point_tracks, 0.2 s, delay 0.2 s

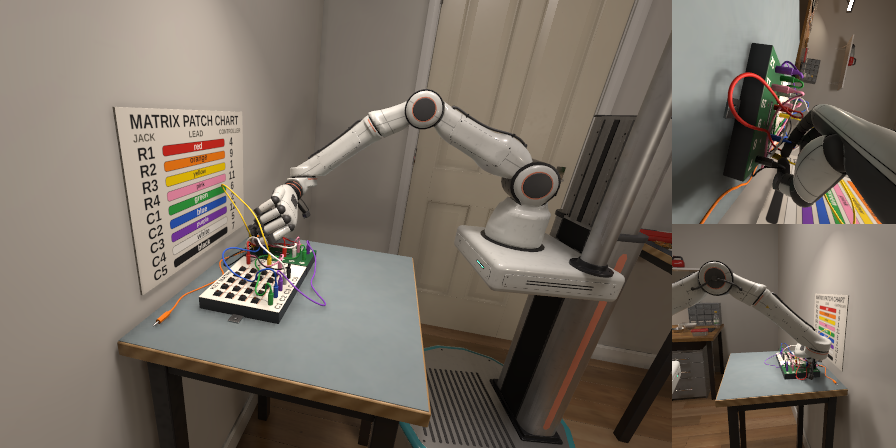R -236 45 831, -79 55 -27, 48 30 -82, 0, tips 24 54 154, 26 77 157, 9 64 89, -15 61 79, -32 60 72. Base. Camera 413, 9 -94 -34
0: (285.0, 215.5, 0.863)
1: (247.1, 238.1, 0.839)
2: (248.9, 240.7, 0.823)
3: (0.024, 0.054, 0.154)
4: (0.026, 0.077, 0.157)
5: (0.009, 0.064, 0.089)
6: (-0.015, 0.061, 0.079)
7: (-0.032, 0.060, 0.072)
base: (0.000, 0.000, 0.000)

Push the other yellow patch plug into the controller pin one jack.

0: (285.1, 215.7, 0.864)
1: (247.2, 238.3, 0.840)
2: (249.1, 240.8, 0.823)
3: (0.028, 0.076, 0.141)
4: (0.031, 0.054, 0.141)
5: (0.009, 0.064, 0.088)
7: (-0.031, 0.059, 0.072)
